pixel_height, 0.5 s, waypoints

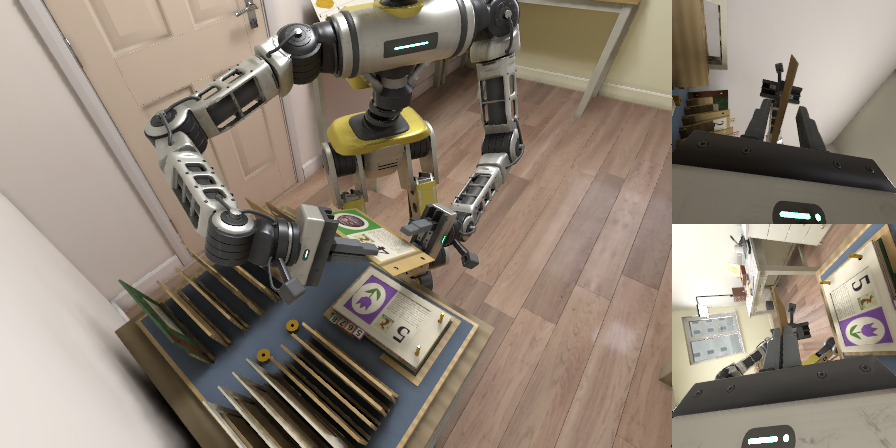R 19 422 351, 89 42 17, -35 88 -32, 2. L 85 471 411, -65 -47 -59, 35 -88 32, 36. Base. Camera 642, -5 71 70, 100 7 0

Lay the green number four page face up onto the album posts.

R367251220500500500498 L403241171500501500464 B500500500
